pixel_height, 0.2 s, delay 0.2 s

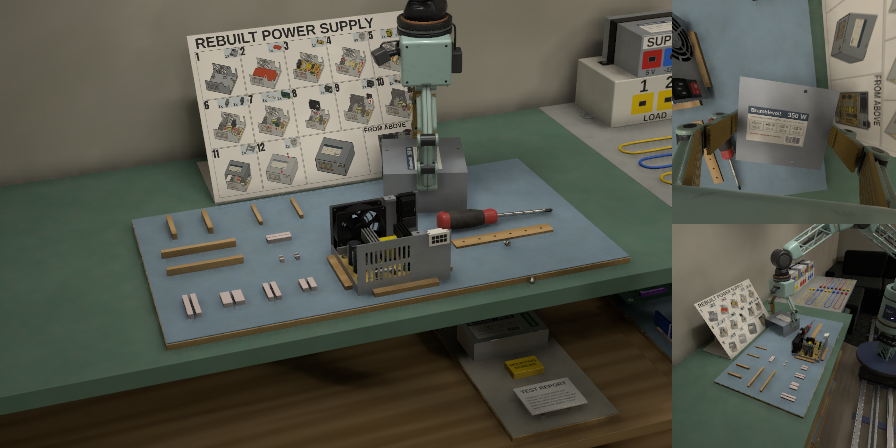R 128 749 1657, 0 100 0, 2 0 100, 149. Base. Camera 816, -2 46 89, 100 3 0

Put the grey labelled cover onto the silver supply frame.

R423154087500503500492 B500500500
